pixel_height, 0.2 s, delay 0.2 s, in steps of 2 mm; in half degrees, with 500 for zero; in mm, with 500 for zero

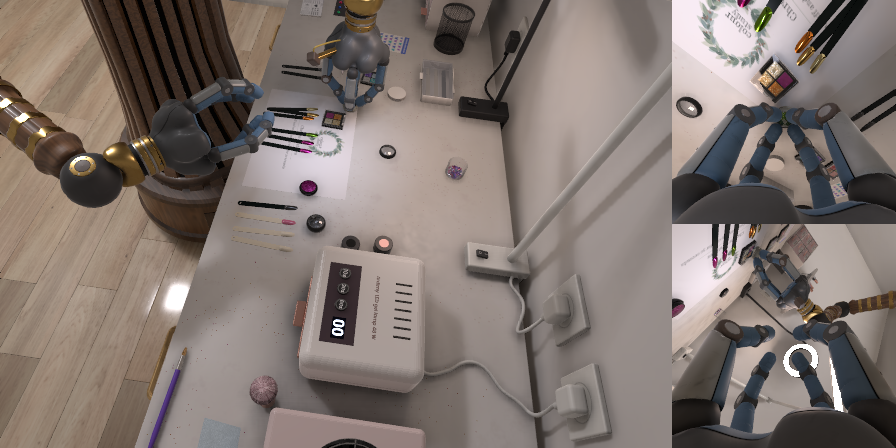R -107 525 573, 79 0 61, 0 -100 0, 43, tips 0 -31 179, 31 0 179, 0 31 178, -31 0 179. L 80 660 772, 1 100 -1, -99 1 16, 16, tips 0 18 178, 18 1 179, 0 -18 179, -20 1 179. Camera 1442, 6 84 54, 100 -7 0

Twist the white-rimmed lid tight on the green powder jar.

R254109458500500500501t500500500i500500500m500500500r500500500 L350102383502593501485t500493497i487499493m500512493r513499493
